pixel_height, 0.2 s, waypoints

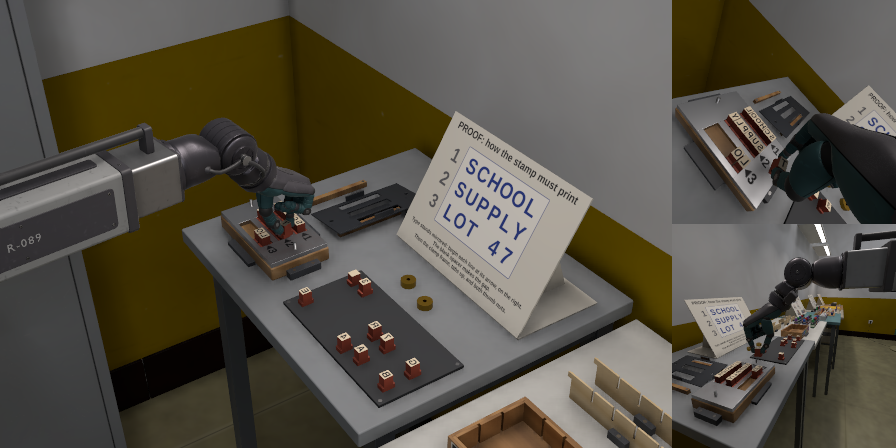R -119 877 1298, 0 100 0, 69 1 73, 0, tips 15 36 121, 16 62 122, 7 33 70, -8 29 64, -17 31 56. Base. Camera 963, -2 56 83, 100 4 0

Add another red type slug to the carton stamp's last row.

R255209085500527500501t501514495i502486496m500500501r500499500l500500500 B500500500
